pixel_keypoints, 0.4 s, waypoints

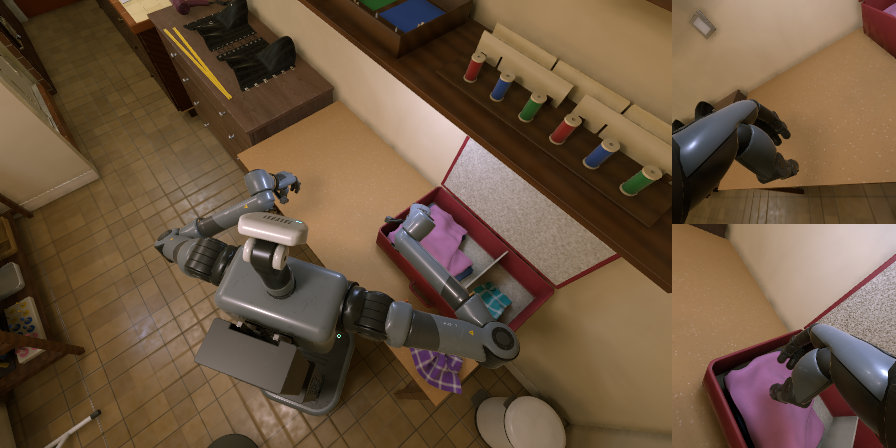R 264 1 1144, 0 47 88, 39 -81 43, 34, tips 17 21 124, 26 72 125, 6 72 125, -13 40 67. L -171 -111 1224, 2 47 88, -52 76 -39, 34, tips 17 -21 124, 26 -72 125, 6 -72 124, -13 -40 67. Base. Camera 1218, 0 -47 -88

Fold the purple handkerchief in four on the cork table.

R565457517556495513561474518t500500500i500500500m500500500r500500499 L452431492452469489461450495t500500500i500500500m500500500r500500500 B500500500
